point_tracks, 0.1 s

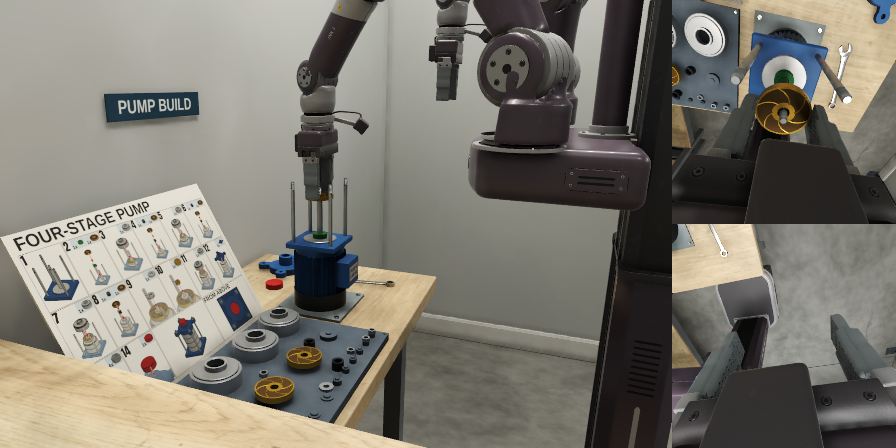R 266 -309 1264, -1 97 26, 37 -24 90, 94. L -34 -69 1077, 1 97 25, 37 -24 90, 57. Base. Camera 1180, 0 -97 -26
0: (449.1, 41.5, 1.233)
1: (441.2, 94.6, 1.213)
2: (449.9, 93.8, 1.315)
10: (317.3, 130.0, 1.047)
11: (325.7, 186.0, 1.112)
12: (310.5, 192.9, 1.043)
base: (0.000, 0.000, 0.000)

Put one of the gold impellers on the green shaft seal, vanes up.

10: (317.4, 144.6, 1.054)
11: (325.4, 199.6, 1.117)
12: (311.2, 206.8, 1.052)
